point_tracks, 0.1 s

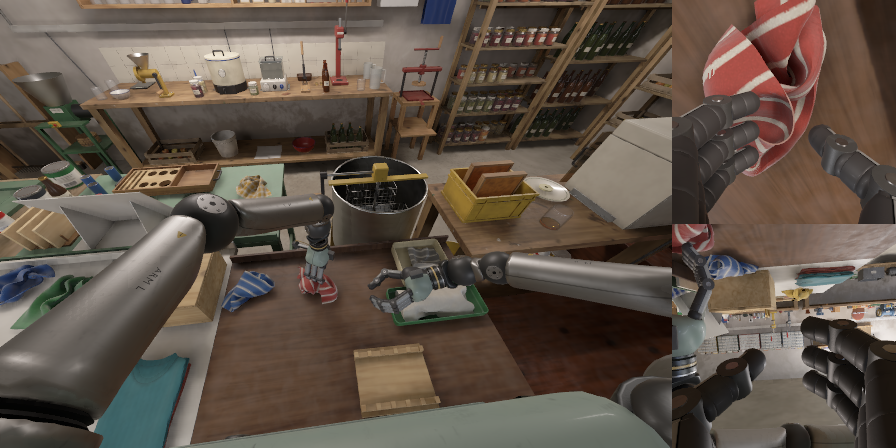R 109 191 617, -94 31 17, 11 72 -68, 26, tips 0 -23 144, 23 21 146, 0 21 146, -23 21 146. L -57 173 814, -2 73 69, 40 -62 67, 36, tips 0 28 145, 23 -26 147, 0 -26 147, -23 -26 147. Base. Camera 779, 0 -69 -73
0: (418.2, 280.9, 0.596)
1: (372.8, 284.8, 0.632)
2: (376.6, 300.3, 0.601)
3: (0.000, -0.023, 0.144)
4: (0.023, 0.021, 0.146)
5: (0.000, 0.021, 0.146)
6: (-0.023, 0.021, 0.146)
10: (318.1, 249.2, 0.732)
11: (322.7, 264.9, 0.833)
12: (315.7, 276.7, 0.796)
13: (0.000, 0.028, 0.145)
14: (0.023, -0.026, 0.147)
15: (0.000, -0.026, 0.147)
16: (-0.023, -0.026, 0.147)
base: (0.000, 0.000, 0.000)

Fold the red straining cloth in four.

0: (418.2, 280.9, 0.596)
1: (372.7, 284.8, 0.632)
2: (376.6, 300.3, 0.601)
10: (318.3, 251.1, 0.739)
11: (322.8, 266.4, 0.840)
12: (315.9, 278.2, 0.802)
13: (0.000, 0.027, 0.145)
16: (-0.023, -0.027, 0.146)
